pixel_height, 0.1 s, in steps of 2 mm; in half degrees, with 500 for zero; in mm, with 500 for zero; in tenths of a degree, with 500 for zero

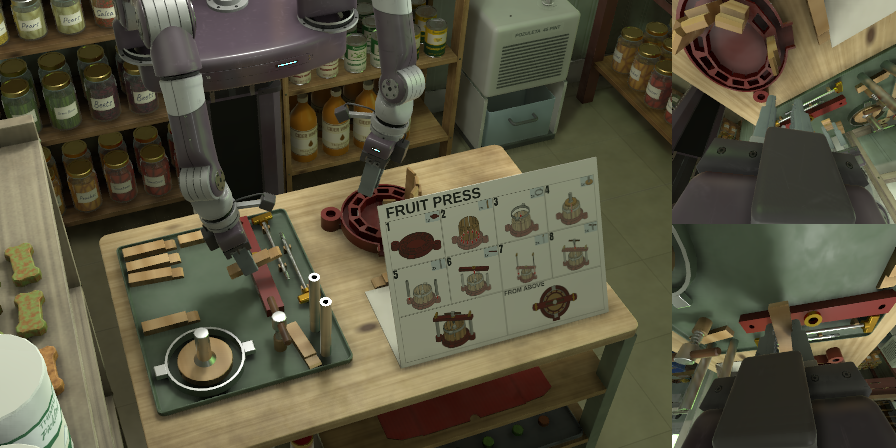R -161 1216 1156, 27 96 7, -33 3 94, 23. L 69 1131 1280, -23 97 -10, -35 -18 -92, 24. Base. Camera 2173, 0 69 72, 100 -1 0

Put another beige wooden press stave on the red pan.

R264235490508500474477 L350178527476541519500 B500500500
